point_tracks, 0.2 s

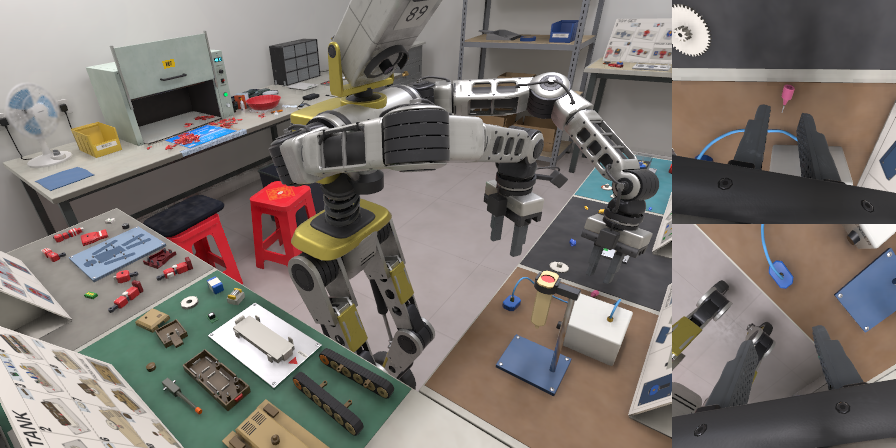R 348 37 848, 8 86 50, 31 46 -83, 52. L 587 110 920, -7 90 42, 58 38 -72, 26. Base. Camera 669, -8 -86 -51
0: (512.8, 188.5, 0.788)
1: (493.7, 232.8, 0.878)
2: (516.7, 250.4, 0.818)
10: (618.3, 223.9, 0.869)
11: (610.1, 277.6, 0.903)
12: (588.4, 267.9, 0.937)
base: (0.000, 0.000, 0.000)

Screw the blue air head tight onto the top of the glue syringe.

0: (513.8, 205.2, 0.832)
1: (492.2, 246.6, 0.920)
2: (519.7, 262.2, 0.865)
10: (618.4, 223.9, 0.869)
11: (610.2, 277.7, 0.903)
12: (588.5, 267.9, 0.937)
